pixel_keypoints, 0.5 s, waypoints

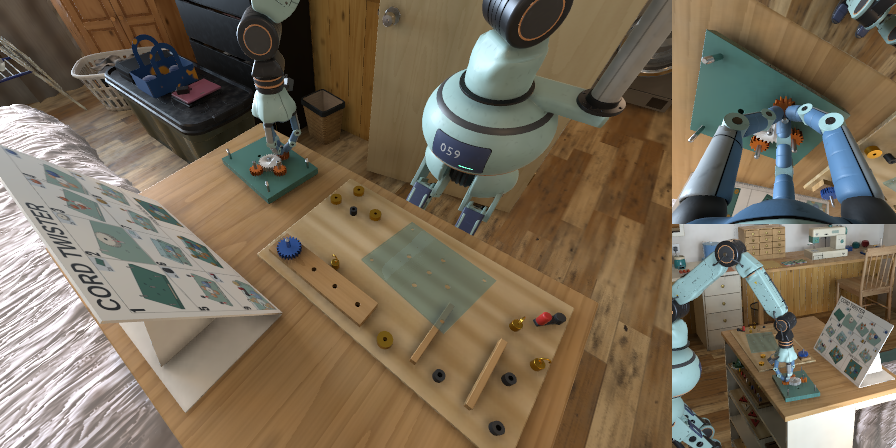R -134 -188 741, 1 63 78, 70 55 -46, 3, tips 0 -9 146, 9 6 146, -7 4 146. Base. Camera 1306, -2 -63 -78

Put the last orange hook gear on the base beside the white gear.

R436318504443384501447389506t501509496i489493494m509494494
